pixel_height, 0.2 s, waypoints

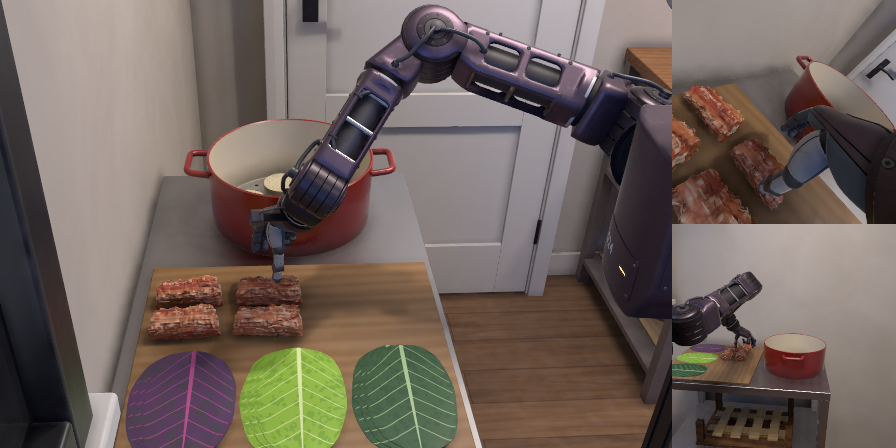R -89 683 943, -16 98 -6, -37 0 93, 69, tips 12 -2 104, 20 80 106, 5 80 105, -8 34 55, -18 33 50. Base. Camera 763, 1 55 84, 100 -2 0

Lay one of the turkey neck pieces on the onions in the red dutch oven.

R269272055500502500499t500500501i500500500m500500500r500500500l500500500 B500500500
